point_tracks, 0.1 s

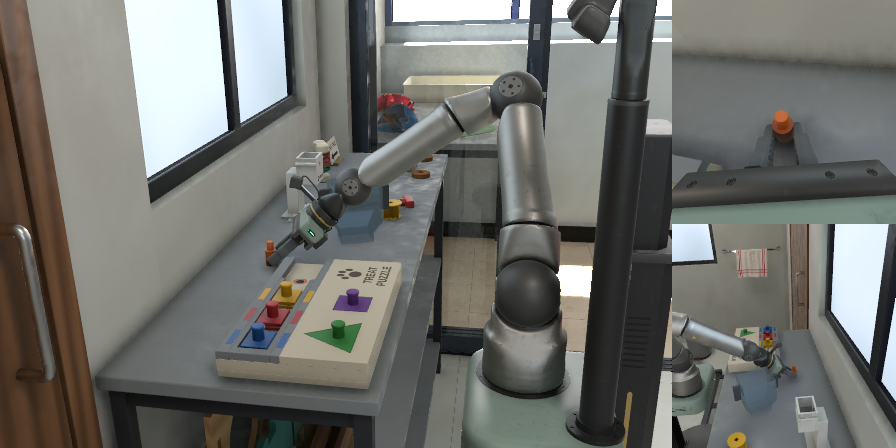R -129 68 1485, -74 64 20, -3 -33 94, 22. Camera 569, -3 -94 -33
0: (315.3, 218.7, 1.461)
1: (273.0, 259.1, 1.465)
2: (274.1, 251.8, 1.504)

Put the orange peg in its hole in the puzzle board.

0: (314.6, 217.4, 1.459)
1: (273.4, 256.7, 1.475)
2: (273.9, 253.1, 1.494)
